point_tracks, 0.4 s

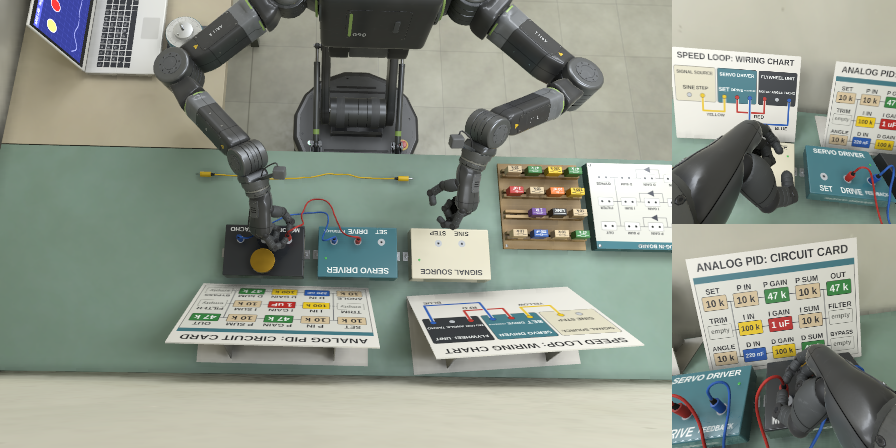R -114 33 1187, 59 45 67, -39 88 -25, 3, tips 17 33 106, 18 58 108, 7 45 63, -10 43 56, -22 42 51. L 225 -26 1121, -62 41 67, -35 -91 23, 14, tips 17 -26 107, 17 -68 108, 6 -43 74, -10 -40 66, -22 -39 60. Base. Camera 2066, 3 -26 -97
0: (253.8, 213.7, 1.107)
1: (290.2, 232.5, 1.190)
2: (286.3, 240.8, 1.184)
3: (0.017, 0.033, 0.106)
4: (0.018, 0.058, 0.108)
5: (0.007, 0.045, 0.063)
6: (-0.010, 0.043, 0.056)
7: (-0.022, 0.042, 0.051)
10: (474.7, 188.0, 1.041)
11: (429.4, 205.1, 1.125)
12: (435.3, 218.6, 1.117)
13: (0.017, -0.026, 0.107)
14: (0.017, -0.068, 0.108)
15: (0.006, -0.043, 0.074)
16: (-0.010, -0.040, 0.066)
17: (-0.022, -0.039, 0.060)
base: (0.000, 0.000, 0.000)

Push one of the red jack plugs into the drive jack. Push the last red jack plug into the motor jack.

0: (254.2, 214.8, 1.115)
1: (290.1, 233.9, 1.198)
2: (286.7, 241.1, 1.192)
3: (0.017, 0.037, 0.104)
4: (0.020, 0.051, 0.105)
5: (0.007, 0.044, 0.063)
6: (-0.010, 0.042, 0.056)
7: (-0.021, 0.041, 0.052)
10: (474.6, 188.2, 1.041)
11: (429.3, 205.2, 1.125)
12: (435.2, 218.7, 1.117)
16: (-0.010, -0.041, 0.066)
17: (-0.021, -0.039, 0.060)
